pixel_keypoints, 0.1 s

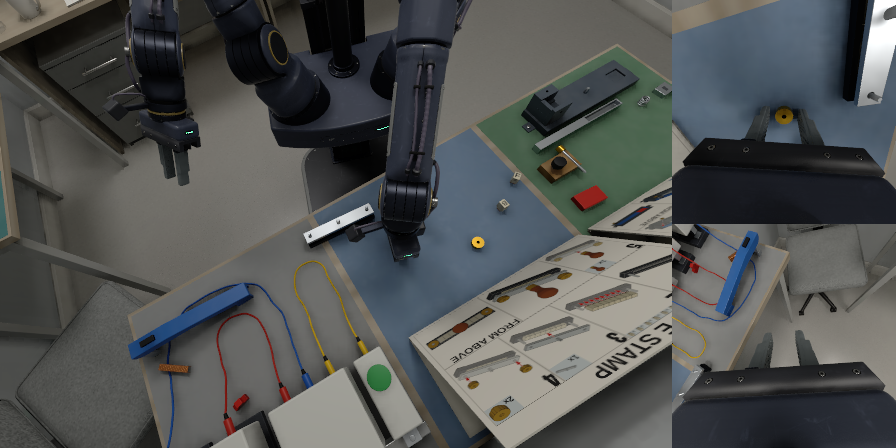R -327 -99 672, -14 82 55, -84 -39 37, 32. L 132 46 713, 11 38 92, -19 -90 40, 40. Camera 705, -12 -38 -92

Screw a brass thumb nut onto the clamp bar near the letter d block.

L563499500558520493561541508
